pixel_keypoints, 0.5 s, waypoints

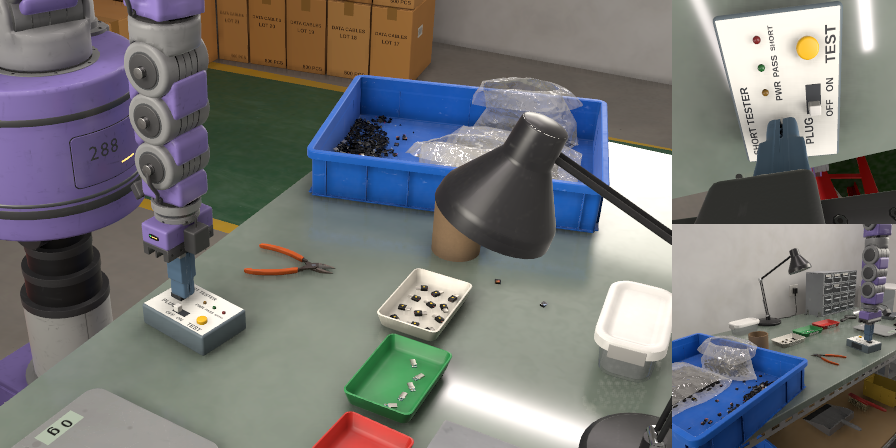R -228 93 1326, -2 87 50, -57 40 -72, 0. Base. Camera 798, 2 -87 -49

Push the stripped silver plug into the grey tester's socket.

R342488501355586503339599498
